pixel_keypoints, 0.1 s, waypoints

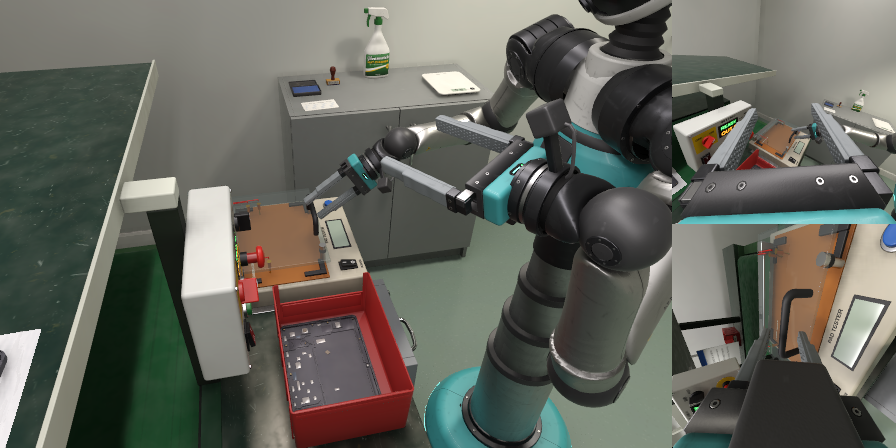R -44 -39 1053, -79 59 17, 56 59 59, 40. L 96 -90 544, -62 -41 66, 74 -59 33, 80. Camera 745, 0 -80 -60

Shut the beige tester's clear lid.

R528405491475438487494470496 L672437500
